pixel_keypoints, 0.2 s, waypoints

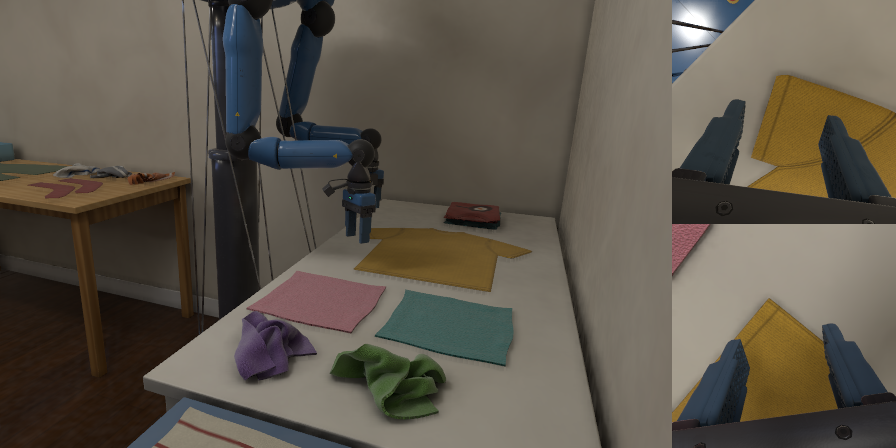R 59 31 1309, -2 96 28, -50 -25 83, 59. L 109 -68 1654, -3 96 28, 95 -6 31, 60. Base. Camera 1287, 2 -96 -28

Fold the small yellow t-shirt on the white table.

R525466502533534508515524495 L533430504540480498521479510 B500500500
